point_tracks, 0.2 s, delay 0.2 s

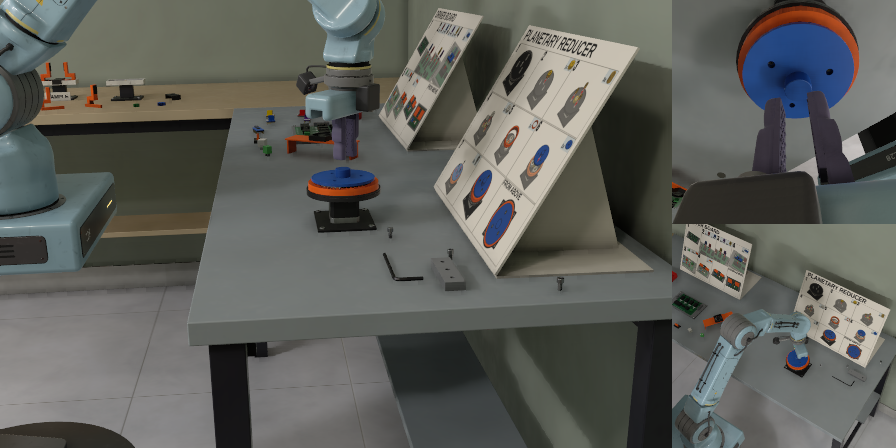R 18 -110 1179, 0 95 31, -57 26 -78, 17. Camera 349, -2 -96 -29
0: (347.9, 63.2, 1.141)
1: (354.7, 144.8, 1.193)
2: (340.5, 149.5, 1.164)

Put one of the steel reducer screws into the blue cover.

0: (385.1, 62.1, 1.056)
1: (388.8, 144.8, 1.123)
2: (364.6, 147.7, 1.110)
